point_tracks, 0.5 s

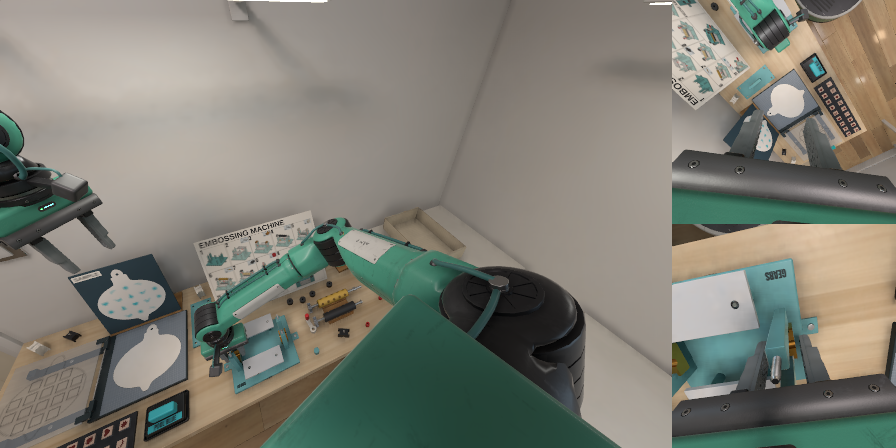R -309 399 725, 0 75 66, -90 29 -32, 35. L -422 50 405, 0 75 66, -35 62 -70, 47. Base. Camera 840, 0 -75 -66
0: (221.3, 336.2, 0.646)
1: (243.1, 349.3, 0.734)
2: (224.4, 357.6, 0.717)
10: (27.3, 193.9, 0.325)
11: (64.9, 267.1, 0.381)
12: (107.7, 239.2, 0.428)
base: (0.000, 0.000, 0.000)

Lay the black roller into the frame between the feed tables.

0: (216.2, 328.2, 0.616)
1: (239.2, 342.4, 0.705)
2: (219.7, 351.9, 0.685)
10: (27.8, 193.8, 0.326)
11: (65.2, 267.0, 0.382)
12: (107.9, 239.1, 0.429)
